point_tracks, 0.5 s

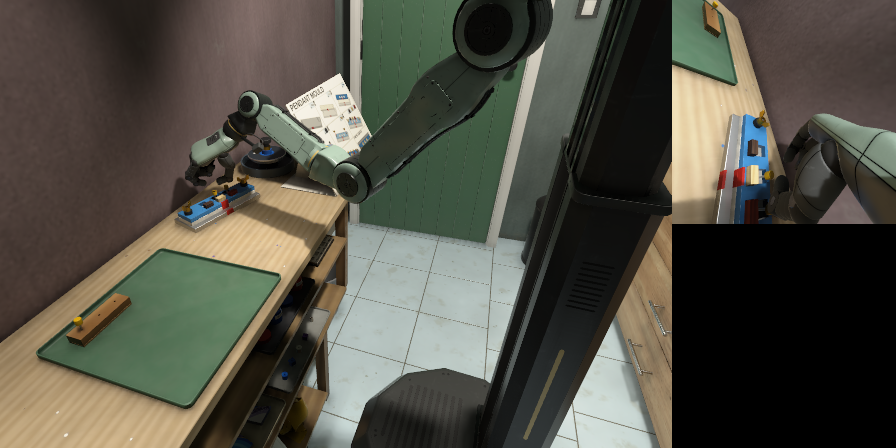R -351 -112 1134, -16 68 71, -93 13 -34, 12, tips 23 33 129, 23 78 131, 8 52 89, -13 49 79. Base. Camera 585, -2 -84 -54
0: (207.8, 148.5, 1.048)
1: (216.3, 182.7, 1.139)
2: (204.4, 183.7, 1.128)
3: (0.023, 0.033, 0.129)
4: (0.023, 0.078, 0.131)
5: (0.008, 0.052, 0.089)
6: (-0.013, 0.049, 0.079)
base: (0.000, 0.000, 0.000)

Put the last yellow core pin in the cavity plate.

0: (188.6, 157.3, 0.945)
1: (191.1, 195.0, 1.030)
2: (177.7, 194.8, 1.015)
3: (0.023, 0.034, 0.129)
4: (0.024, 0.078, 0.131)
6: (-0.013, 0.048, 0.080)
